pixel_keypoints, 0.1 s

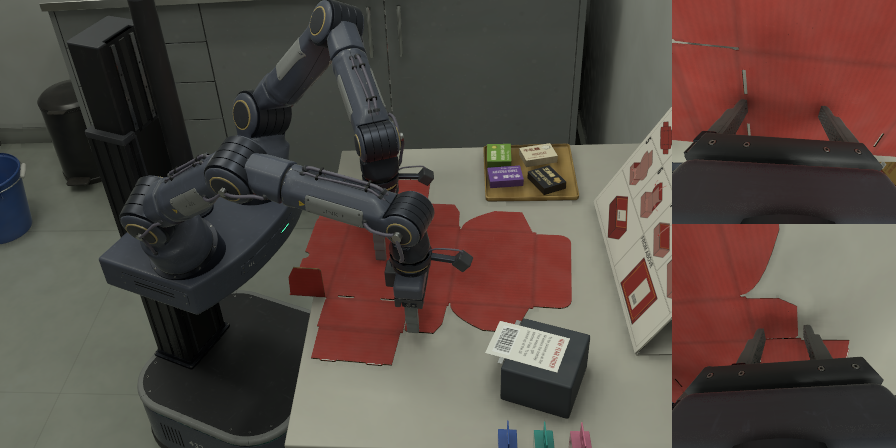R 140 155 1470, 12 73 67, -20 68 -71, 55. L 99 24 1672, 10 78 61, -21 62 -76, 104. Base. Camera 1885, -10 -79 -61

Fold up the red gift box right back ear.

R579567510585613509580661509 L545453506544555504554494507 B500500500
